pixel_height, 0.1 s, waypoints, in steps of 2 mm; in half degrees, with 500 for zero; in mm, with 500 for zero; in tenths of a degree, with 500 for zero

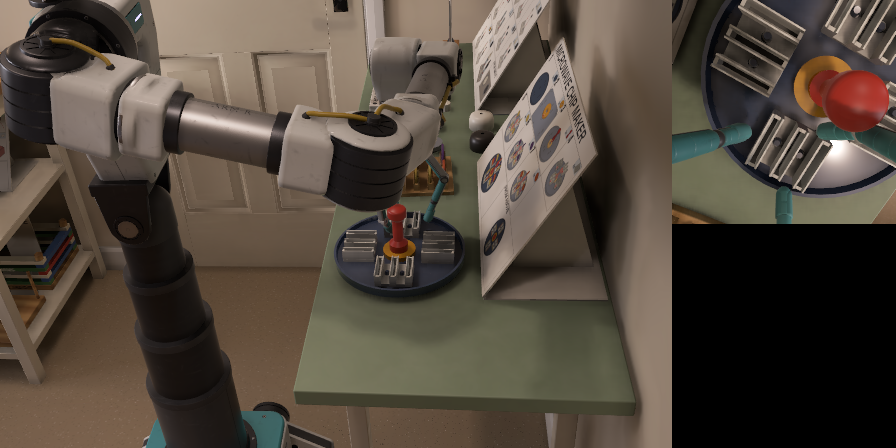R 49 778 1133, 1 100 0, -99 1 17, 66, tips 0 -39 199, 34 20 200, -34 20 200. Base. Camera 1680, -5 57 82, 100 9 0

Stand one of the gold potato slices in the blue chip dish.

R413180471492495501462t500520500i482490500m518489500
